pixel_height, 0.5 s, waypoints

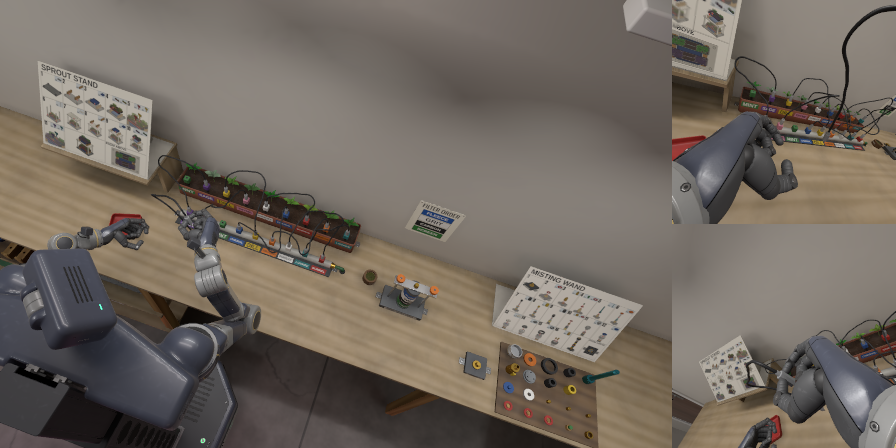R -279 1028 601, -80 31 52, 55 -1 84, 2, tips 18 34 106, 18 57 108, 6 46 62, -10 44 55, -22 42 50. L -456 1267 651, 85 52 -12, -15 0 -99, 13, tips 18 -27 106, 17 -67 108, 6 -43 74, -10 -40 66, -22 -39 60. Base. Camera 1471, 13 85 51, 99 -15 0

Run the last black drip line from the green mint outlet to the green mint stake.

R185218444500500500498t502511495i503487491m500500500r500500501l501499500 L177237184491514480504t499503501i499498500m500500500r500500499l500501499 B500500500
